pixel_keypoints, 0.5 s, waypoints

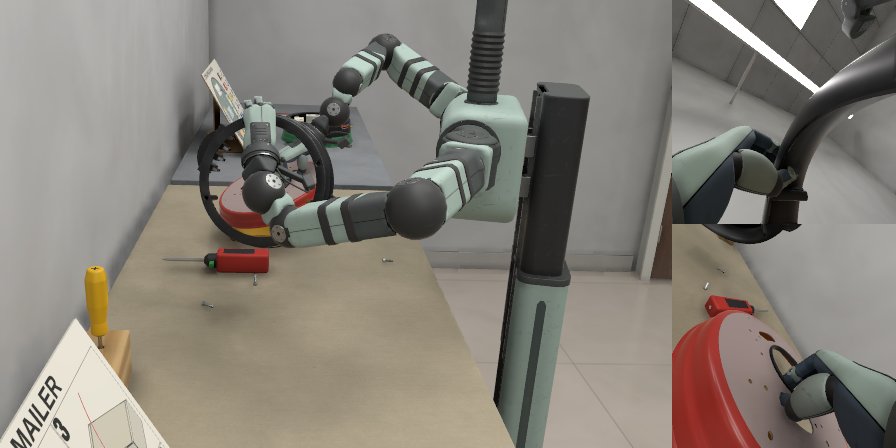R -107 -88 1715, -10 95 31, -94 1 -35, 0, tips 13 36 102, 18 40 105, 5 38 103, -9 37 100. L -136 -196 1343, -19 -30 93, -4 95 30, 0, tips 13 -35 103, 17 -45 104, 4 -46 103, -10 -43 101. Base. Camera 611, 5 -94 -33

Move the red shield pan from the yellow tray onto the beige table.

R458365500457440500449440500t503526485i498478487m498494497r500499499 L432355500425346500425330500t501479489i499517491m500503499r500503499 B500500500
